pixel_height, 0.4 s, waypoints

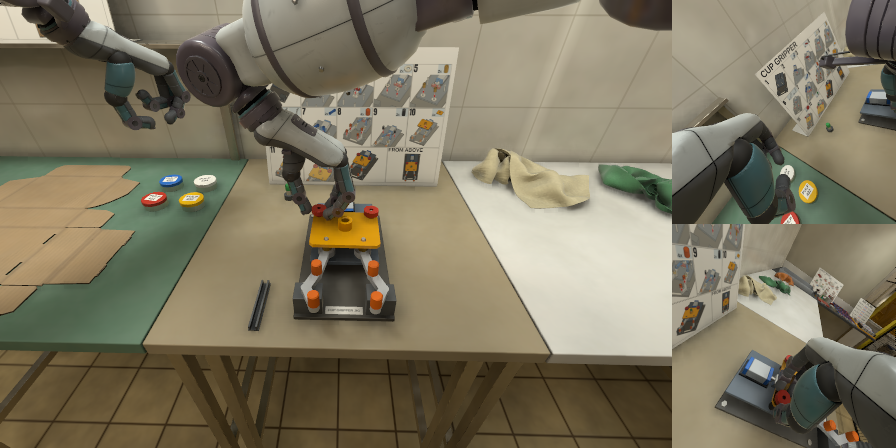R -32 298 457, 0 100 0, 99 0 -11, 20, tips 20 37 153, 34 77 155, 8 78 154. L -322 197 565, 0 100 0, -52 0 -85, 8, tips 24 -38 133, 26 -78 136, 8 -54 93. Base. Camera 391, 0 60 80, 100 0 0

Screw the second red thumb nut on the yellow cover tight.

R317204093500499500511t501495500i499508500m501505500 L160125194500500500501t500501500i500500500m500500500 B500500500
